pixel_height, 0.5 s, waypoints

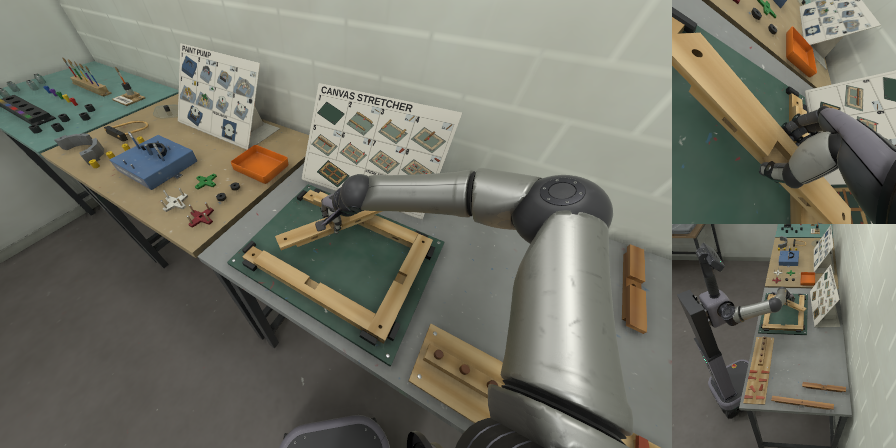R -10 521 449, 1 100 -2, -46 3 89, 34, tips 13 16 104, 19 62 105, 4 62 105, -10 62 102. Base. Head -8 49. Camera 585, 0 76 65, 100 0 0

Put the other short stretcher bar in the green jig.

R284210061500438502486t503539484i499477493m500487496r500495499 B501500500
